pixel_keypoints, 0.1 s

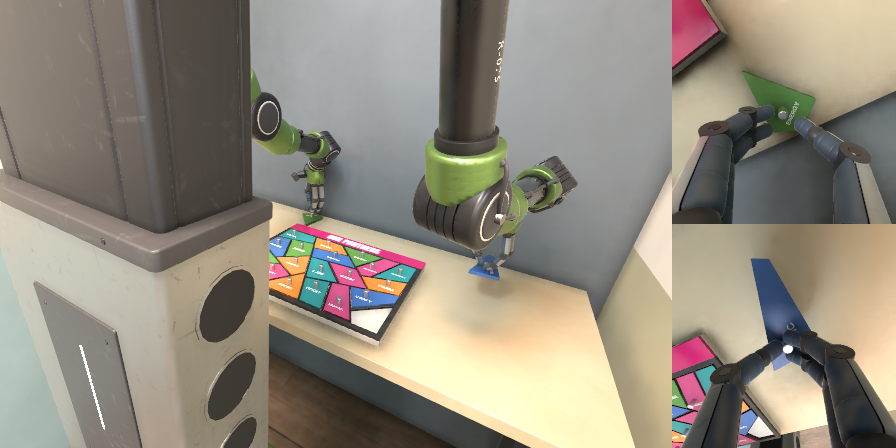R 363 91 805, -9 91 40, 70 34 -63, 0, tips 0 -9 145, 12 8 147, -12 8 147. L -83 -63 1178, -8 91 40, -45 -39 80, 22, tips 0 20 145, 12 -19 147, -12 -19 147. Base. Camera 1267, 8 -91 -40

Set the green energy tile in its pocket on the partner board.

R661486500t500504499i500497499m500497499 L478424501474471497477475505t500498500i500502500m500502500 B500500500
